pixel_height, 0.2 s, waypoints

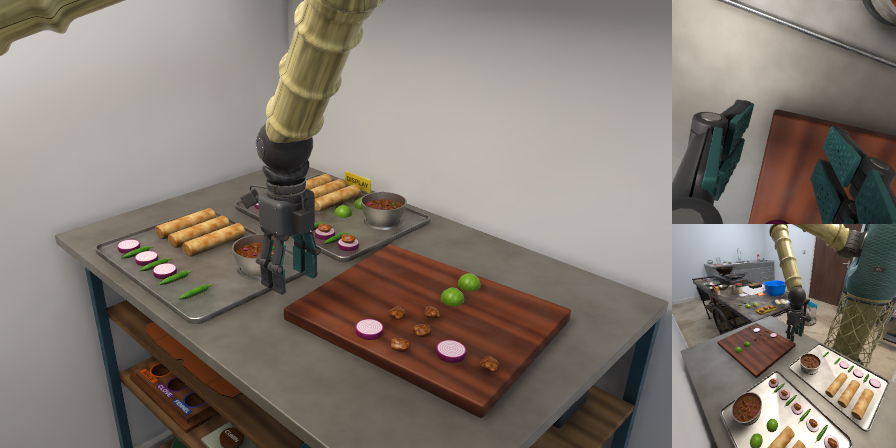R -81 547 947, 0 100 0, 69 0 73, 61. Base. Camera 639, 0 43 90, 100 0 0

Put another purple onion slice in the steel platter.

R316279093500500499500 B500500500
